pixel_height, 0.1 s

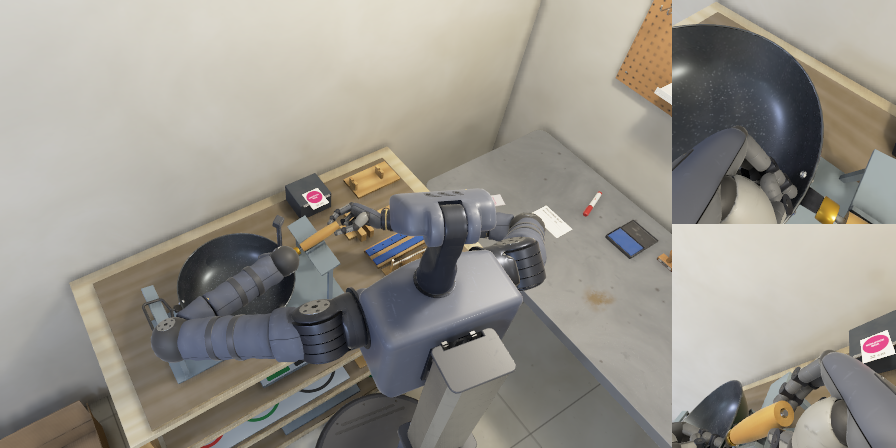R 21 1257 985, -85 21 -49, -50 0 86, 16, tips 12 30 124, 20 63 125, 6 59 125, -11 43 56, -22 42 51. L -120 1287 887, 41 75 52, 90 -41 -12, 0, tips 21 -44 80, 17 -48 125, 6 -44 74, -10 -40 66, -22 -39 60. Base. Camera 1478, 1 78 62, 100 -2 0

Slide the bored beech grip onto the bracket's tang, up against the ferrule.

R332227220500500500485t506532486i500478491m500488494r500500500l501500500 L284260191t500500500i499499500m500500500r500500500l500500501
